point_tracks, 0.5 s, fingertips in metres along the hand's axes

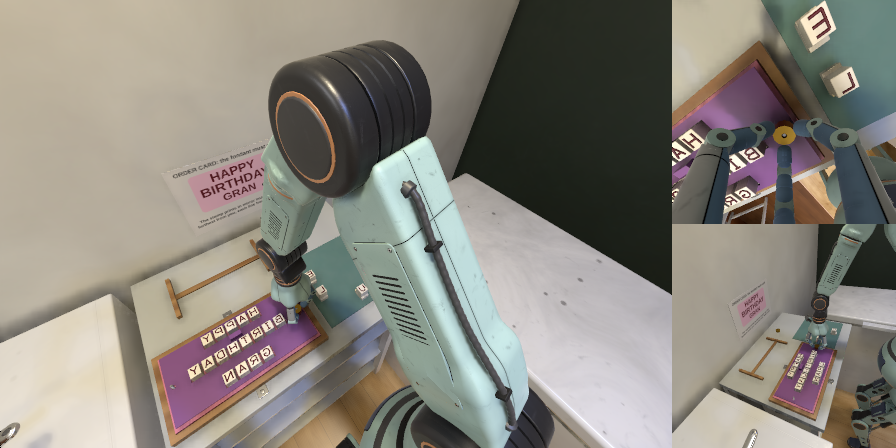R -104 215 717, 0 68 74, 87 36 -33, 26, tips 0 -21 146, 19 10 147, -18 11 146. Base. Camera 1544, 0 -68 -73
0: (289.1, 282.2, 0.628)
1: (287.3, 302.3, 0.724)
2: (302.2, 310.5, 0.709)
3 thumb: (0.000, -0.021, 0.146)
4 index: (0.019, 0.010, 0.147)
5 middle: (-0.018, 0.011, 0.146)
base: (0.000, 0.000, 0.000)

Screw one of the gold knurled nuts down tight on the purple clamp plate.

0: (289.0, 281.7, 0.627)
1: (285.2, 301.3, 0.724)
2: (304.3, 310.9, 0.706)
3 thumb: (0.000, -0.026, 0.146)
4 index: (0.023, 0.013, 0.146)
5 middle: (-0.023, 0.013, 0.146)
